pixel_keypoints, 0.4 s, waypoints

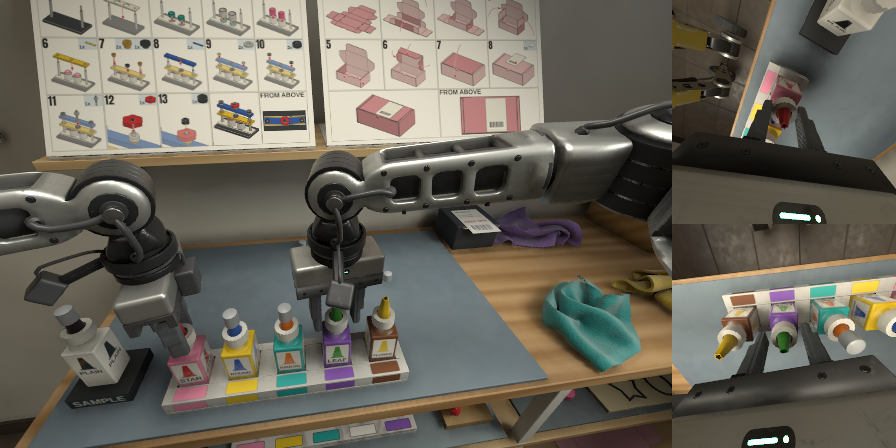R 1 136 402, 0 85 53, -97 14 -22, 46. L -213 151 376, 0 85 53, -34 -50 80, 33. Base. Camera 451, 0 -85 -53

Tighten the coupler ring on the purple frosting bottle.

R500539501506618528492656470 L314562500347643493343684507 B500500500
